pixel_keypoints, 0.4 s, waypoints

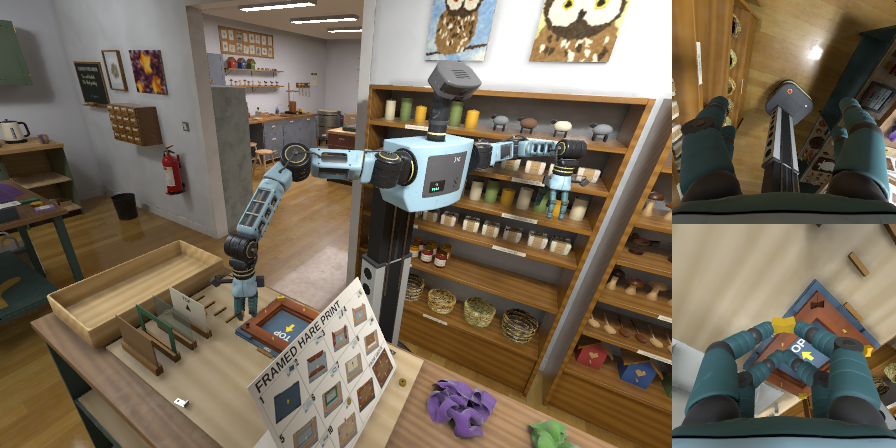R -260 260 927, -4 90 42, -13 -43 90, 17, tips 18 -17 130, 19 17 130, -19 4 131, -19 -6 130. L 787 -55 1161, -4 91 42, -26 40 -88, 112, tips 19 66 131, 19 -66 131, -19 -66 131, -19 66 131. Base. Camera 787, 4 -91 -42

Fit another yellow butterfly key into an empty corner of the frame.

R412583595415633599415626582t500523489i500463477m500466473r500534474 L721430500717487500705467500 B500500500
